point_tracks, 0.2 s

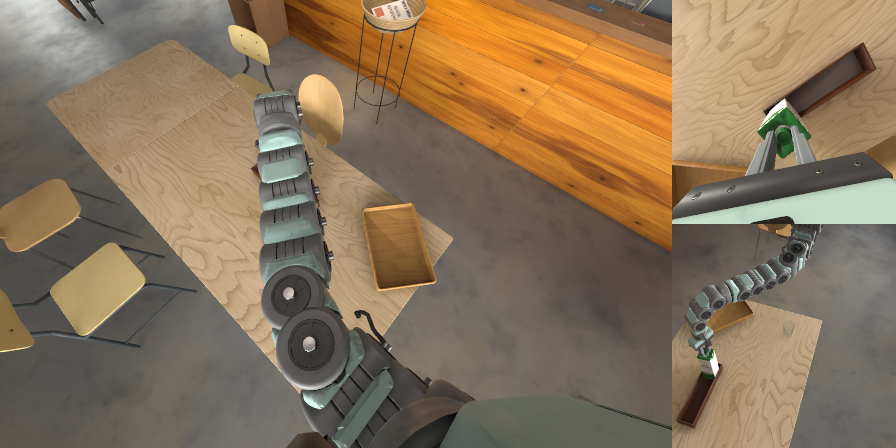R -143 -182 834, 0 39 92, -46 -82 35, 26. Base. Camera 942, 0 -39 -92
0: (289.6, 150.2, 0.724)
1: (298.1, 177.7, 0.826)
2: (293.0, 168.3, 0.842)
base: (0.000, 0.000, 0.000)

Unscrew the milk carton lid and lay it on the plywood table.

0: (289.4, 150.5, 0.723)
1: (298.9, 175.3, 0.830)
2: (291.9, 171.0, 0.837)
